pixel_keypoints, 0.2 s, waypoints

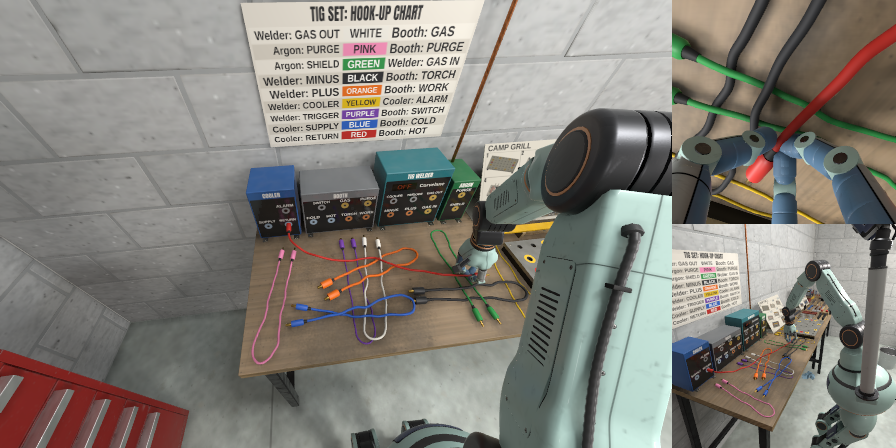R 410 152 748, 17 68 72, -7 -72 69, 2, tips 0 -15 146, 3 3 146, -6 5 142. Base. Head -8 46. Camera 685, 0 -69 -72

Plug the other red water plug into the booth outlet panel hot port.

R641537499634578495630566503t500518490i478486482m514492491 B500500500
